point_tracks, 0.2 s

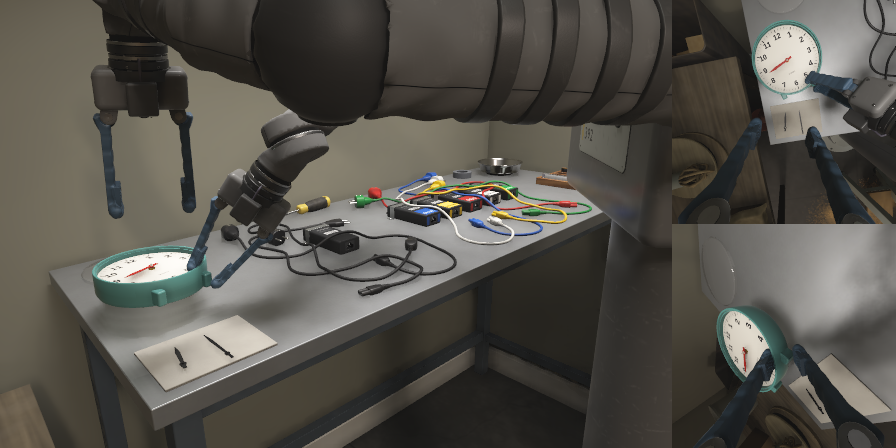R -200 72 780, -57 77 29, 81 58 8, 28. L -231 -29 628, -6 91 40, 94 -9 33, 69. Camera 361, -4 -96 -29
0: (247.1, 209.5, 0.745)
1: (194.7, 260.3, 0.778)
2: (220.1, 277.5, 0.782)
10: (142.4, 103.8, 0.580)
11: (188.6, 197.2, 0.643)
12: (113.4, 202.4, 0.613)

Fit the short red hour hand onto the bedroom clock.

0: (243.2, 217.1, 0.724)
1: (194.3, 266.4, 0.770)
2: (216.6, 283.8, 0.768)
10: (142.3, 103.7, 0.580)
11: (188.5, 197.2, 0.643)
12: (113.3, 202.4, 0.613)
